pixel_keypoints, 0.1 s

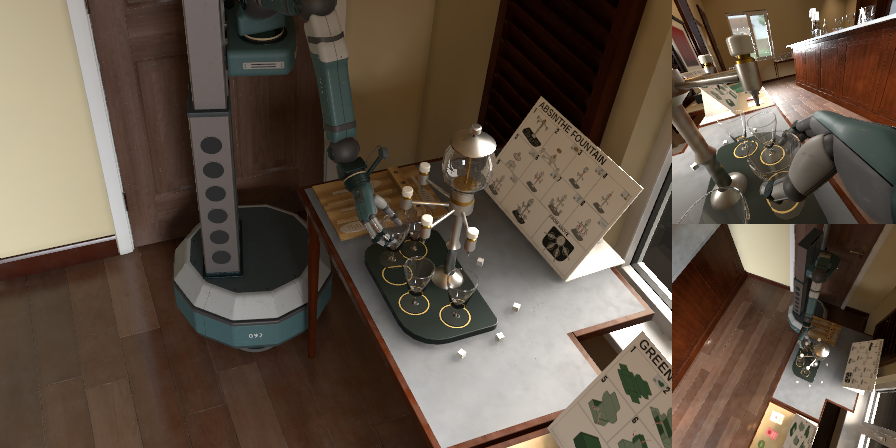R 139 19 1874, 71 65 28, -30 64 -71, 54, tips 15 10 124, 24 81 125, 6 78 125. Base. Camera 1415, 4 -74 -67

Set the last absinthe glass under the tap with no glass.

R527474495565512492558535497t501514499i499492500m501494499 B500500500
